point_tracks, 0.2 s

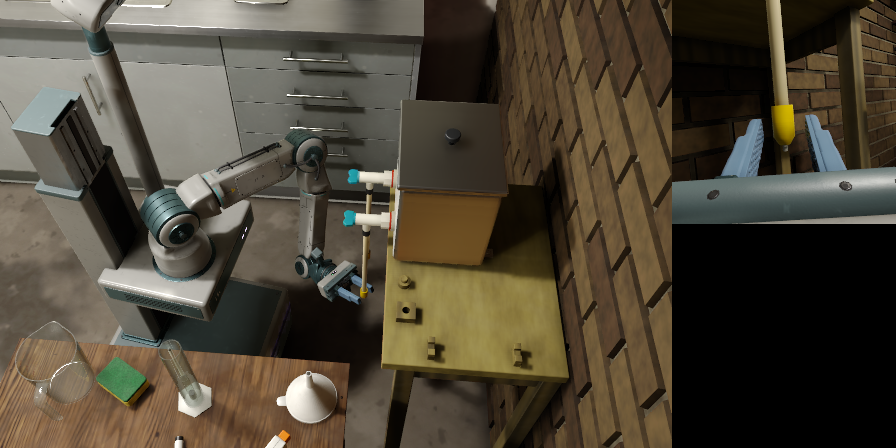R 71 183 1632, 65 30 -70, -70 58 -41, 38. Base. Camera 2021, -2 -61 -80
0: (332.2, 276.4, 1.716)
1: (369.4, 285.9, 1.644)
2: (354.3, 299.6, 1.620)
base: (0.000, 0.000, 0.000)

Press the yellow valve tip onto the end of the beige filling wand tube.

0: (331.2, 276.0, 1.718)
1: (368.2, 285.5, 1.646)
2: (353.1, 299.1, 1.623)
